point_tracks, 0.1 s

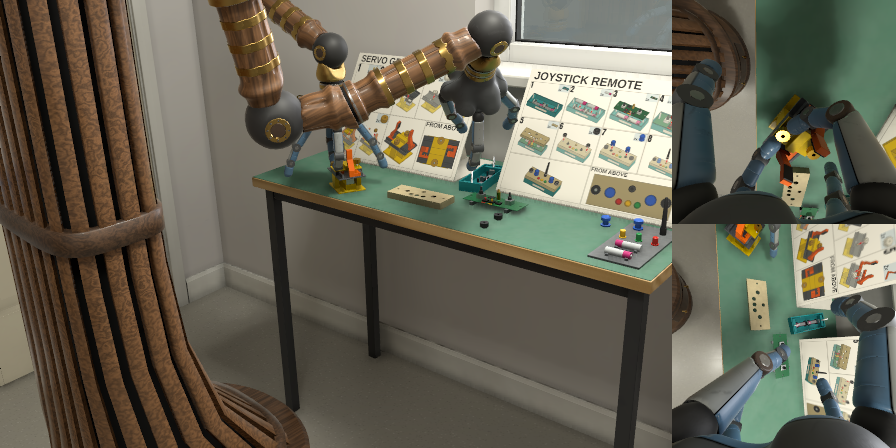R 270 -206 1635, -2 48 88, 99 -8 7, 75, tips 0 0 179, 95 1 179, 0 95 179, -94 0 179. L -1 -139 1893, 4 93 37, -15 -36 92, 20, tips 0 19 162, 116 0 177, 0 -20 162, -118 0 177. Base. Camera 629, -6 -93 -37
0: (472.7, 89.6, 1.530)
1: (440.6, 127.2, 1.632)
2: (484.8, 123.8, 1.638)
3: (0.000, 0.000, 0.179)
4: (0.095, 0.001, 0.179)
5: (0.000, 0.095, 0.179)
6: (-0.094, 0.000, 0.179)
10: (332.5, 118.1, 1.848)
11: (333.5, 163.7, 1.911)
12: (335.9, 168.5, 1.874)
13: (0.000, 0.019, 0.162)
14: (0.116, 0.000, 0.177)
15: (0.000, -0.020, 0.162)
16: (-0.118, 0.000, 0.177)
base: (0.000, 0.000, 0.000)

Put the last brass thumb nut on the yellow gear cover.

0: (472.7, 89.6, 1.530)
1: (440.7, 127.2, 1.632)
2: (484.7, 123.8, 1.638)
5: (0.000, 0.094, 0.179)
6: (-0.095, 0.000, 0.178)
10: (332.5, 118.1, 1.848)
11: (333.4, 163.5, 1.913)
12: (336.0, 168.6, 1.873)
13: (0.000, 0.022, 0.162)
14: (0.126, 0.000, 0.172)
15: (0.000, -0.022, 0.162)
16: (-0.127, 0.000, 0.171)
